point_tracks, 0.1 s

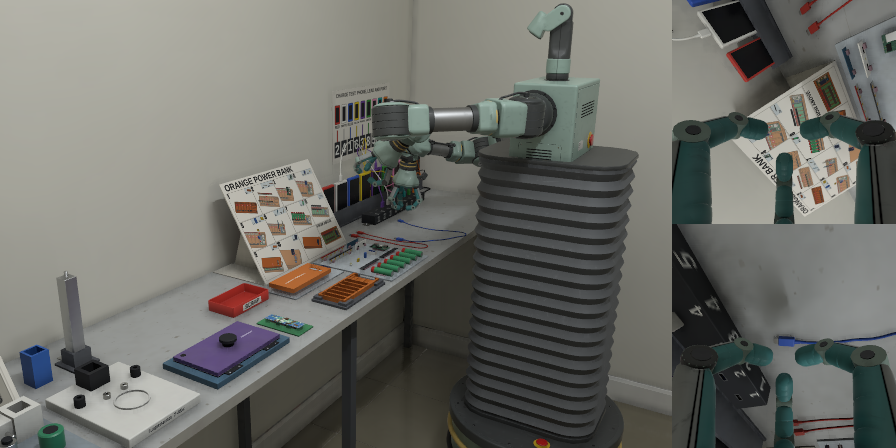R 237 -54 2342, -10 94 32, 14 33 -93, 26, tips 0 -21 132, 18 10 132, -18 11 132. L 87 -153 2018, -61 54 58, 58 81 -14, 36, tips 0 26 132, 22 -13 133, -23 -13 132. Base. Camera 679, 0 -96 -29
0: (405.5, 175.8, 2.303)
1: (399.6, 206.1, 2.363)
2: (402.6, 210.0, 2.320)
3: (0.000, -0.021, 0.132)
4: (0.018, 0.010, 0.132)
5: (-0.018, 0.011, 0.132)
10: (388.6, 150.1, 1.948)
11: (368.3, 180.7, 2.014)
12: (357.8, 166.4, 2.022)
13: (0.000, 0.026, 0.132)
14: (0.022, -0.013, 0.133)
15: (-0.023, -0.013, 0.132)
base: (0.000, 0.000, 0.000)

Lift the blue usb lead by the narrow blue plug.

0: (404.1, 178.9, 2.309)
1: (399.5, 209.4, 2.368)
2: (402.5, 213.3, 2.324)
3: (0.000, -0.021, 0.133)
4: (0.018, 0.011, 0.133)
5: (-0.018, 0.011, 0.133)
14: (0.023, -0.013, 0.132)
